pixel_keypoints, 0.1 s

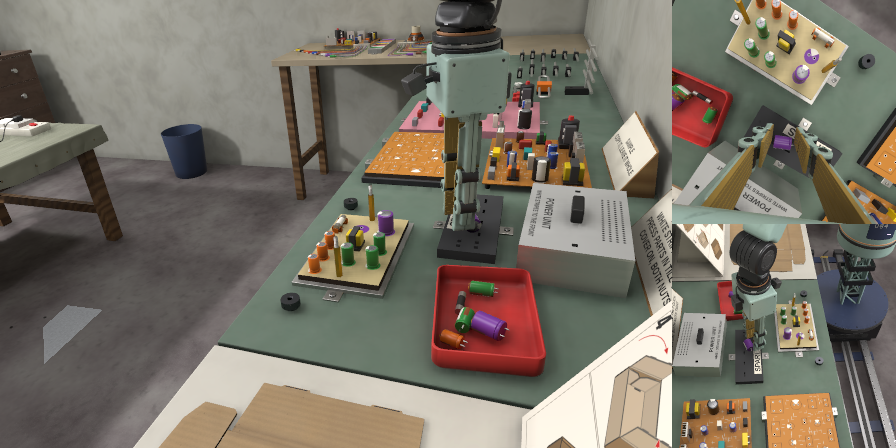R 194 -27 770, 8 87 48, -6 -48 88, 43. Camera 417, -9 -87 -48

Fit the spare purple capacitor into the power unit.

R624364500628488497616460503
